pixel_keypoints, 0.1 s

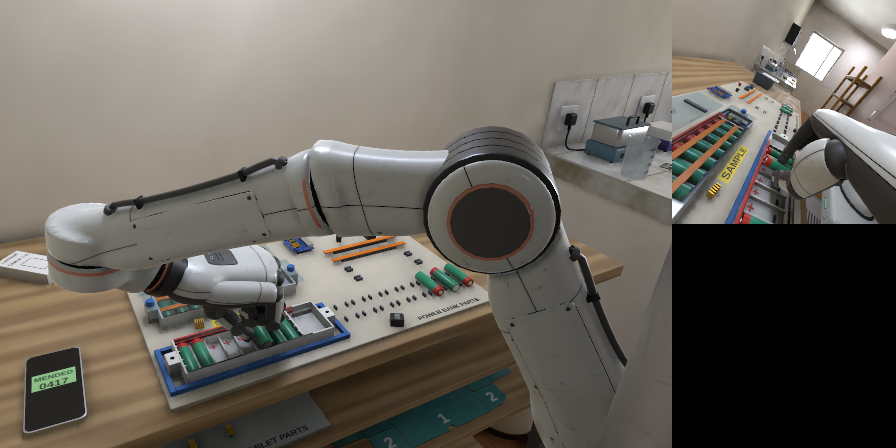R -117 149 788, 15 75 64, 86 -42 28, 2, tips 21 50 177, 22 83 178, 9 64 90, -15 60 80, -31 60 72. Base. Camera 1360, 4 -89 -45

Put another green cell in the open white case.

R397563510416654503426646502t501510497i501492498m500499501r500500500l501500500 B500500500
